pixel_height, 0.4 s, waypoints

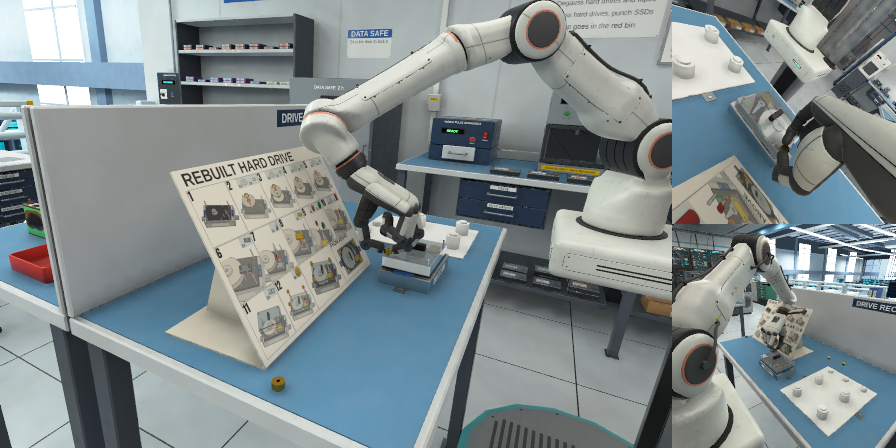R 122 315 779, 2 100 -1, 100 -2 -9, 5, tips 24 49 154, 25 85 157, 9 64 89, -15 61 80, -31 60 72. Base. Camera 369, 1 31 95, 100 -4 0

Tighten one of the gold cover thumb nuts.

R388253054501394501504t500498500i500503499m500499504r500499502l500499502 B500501500
